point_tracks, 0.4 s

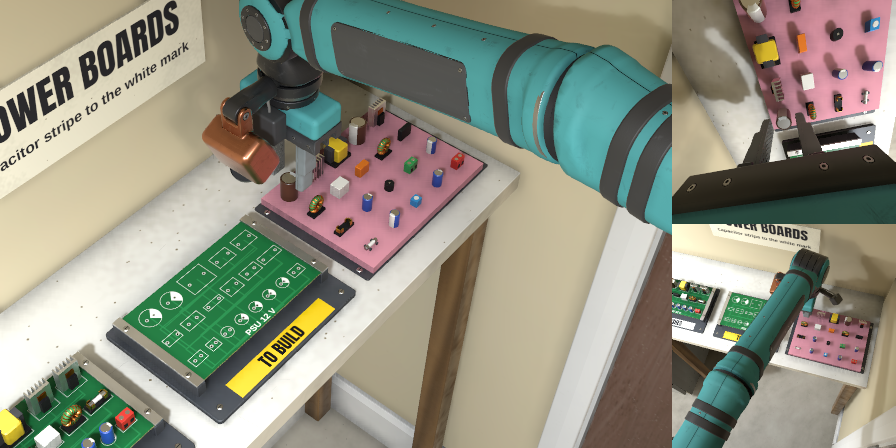R -54 -62 1195, -3 68 73, 78 48 -41, 32. Camera 873, 3 -68 -73
0: (289.0, 90.4, 1.107)
1: (272.4, 159.9, 1.206)
2: (306.1, 180.1, 1.184)

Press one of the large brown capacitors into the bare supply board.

0: (288.6, 104.3, 1.121)
1: (272.2, 171.9, 1.220)
2: (305.5, 192.1, 1.198)
